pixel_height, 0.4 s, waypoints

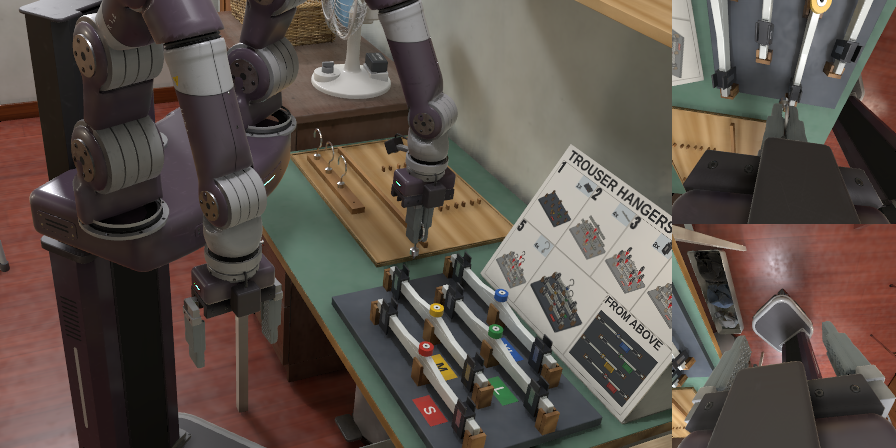R -94 720 839, 0 100 0, -86 0 -52, 94. L 185 773 1210, 0 100 1, -92 0 -40, 7. Base. Camera 931, 3 53 85, 100 -6 0

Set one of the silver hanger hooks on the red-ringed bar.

R233341211500500500500 L428278172499500500493 B500500500
